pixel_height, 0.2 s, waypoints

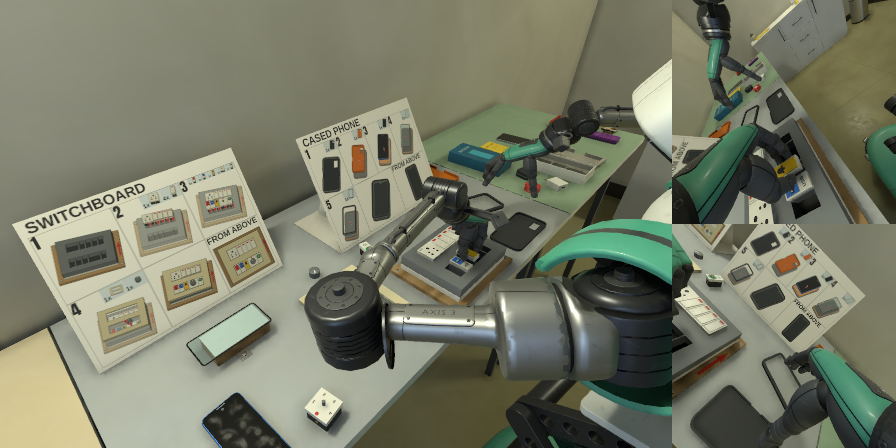R 431 508 871, 0 100 0, -83 0 56, 96, tips 15 -12 123, 21 106 124, 4 106 125, -13 107 122, -28 104 102. L 281 557 675, 4 100 0, -72 3 -70, 17, tips 15 -31 124, 23 -63 125, 6 -63 125, -10 -43 56, -22 -42 51. Camera 633, -1 58 82, 100 2 0

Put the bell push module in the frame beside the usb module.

R509186124t500500500i500500500m500500500r500500500l500500500 L467252073500500500485t502479493i499511497m500509496r500500500l501501501
